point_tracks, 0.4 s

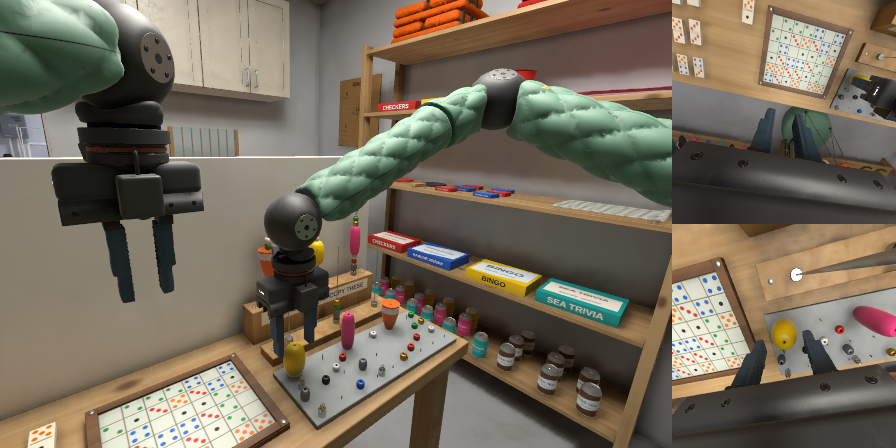R -70 198 537, -2 97 25, 77 -14 62, 49. L -193 61 324, -2 97 25, 77 -14 62, 24. Camera 401, 3 -97 -25
0: (292.9, 274.1, 0.507)
1: (275.4, 347.8, 0.515)
2: (310.2, 332.8, 0.558)
10: (130.0, 163.1, 0.294)
11: (169.6, 277.1, 0.338)
12: (120.0, 288.2, 0.310)

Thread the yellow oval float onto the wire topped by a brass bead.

0: (293.2, 291.8, 0.516)
1: (275.9, 364.0, 0.524)
2: (310.1, 347.9, 0.567)
10: (130.5, 163.1, 0.295)
11: (169.9, 277.0, 0.338)
12: (120.4, 288.0, 0.311)
